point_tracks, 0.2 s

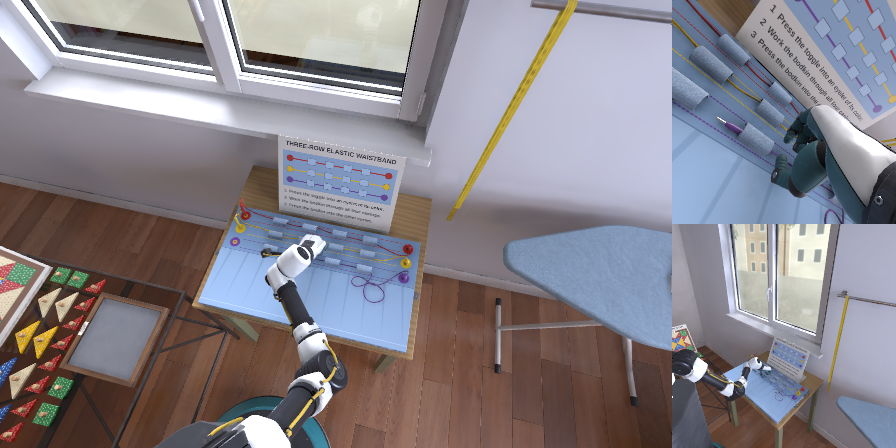R -80 108 1193, 13 50 85, 23 -85 47, 8, tips 17 30 107, 18 64 107, 6 43 74, -10 40 66, -22 39 59. Base. Camera 1118, -1 -48 -88
0: (304.2, 238.4, 1.090)
1: (310.3, 258.7, 1.186)
2: (312.5, 251.2, 1.199)
3: (0.017, 0.030, 0.107)
4: (0.018, 0.064, 0.107)
5: (0.006, 0.043, 0.074)
6: (-0.010, 0.040, 0.066)
7: (-0.022, 0.039, 0.059)
base: (0.000, 0.000, 0.000)

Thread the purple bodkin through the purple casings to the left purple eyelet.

0: (292.2, 236.0, 1.088)
1: (298.4, 256.3, 1.185)
2: (300.7, 248.9, 1.198)
3: (0.018, 0.031, 0.106)
4: (0.017, 0.064, 0.107)
7: (-0.021, 0.039, 0.059)
base: (0.000, 0.000, 0.001)
